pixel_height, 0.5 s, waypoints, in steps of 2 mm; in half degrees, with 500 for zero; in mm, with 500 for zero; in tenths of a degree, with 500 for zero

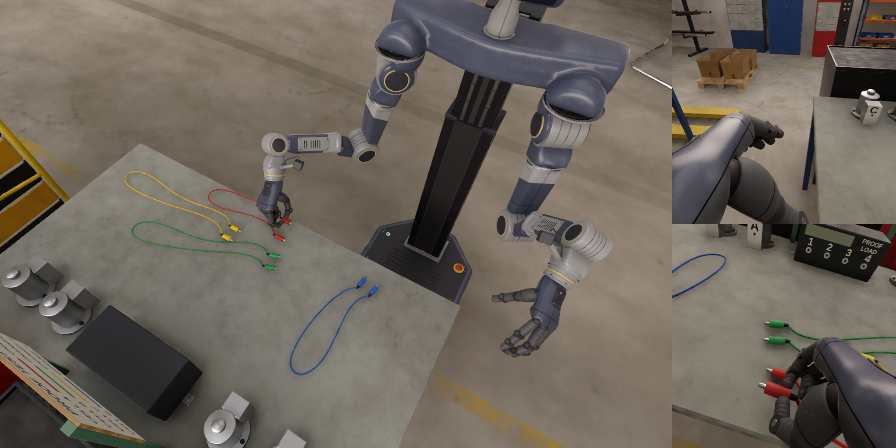R -149 983 686, 35 91 -21, -57 3 -82, 1, tips 18 35 106, 19 58 108, 6 44 66, -10 40 59, -21 40 54. L 365 801 300, -63 77 -5, 9 14 99, 96, tips 15 12 123, 21 -106 124, 4 -106 125, -13 -107 122, -28 -104 102. Base. Camera 1838, 1 82 57, 100 -1 0

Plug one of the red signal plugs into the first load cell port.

R276227437508570488499t502515491i503485490m500501497r500502497l500501498 L501321518 B500500500
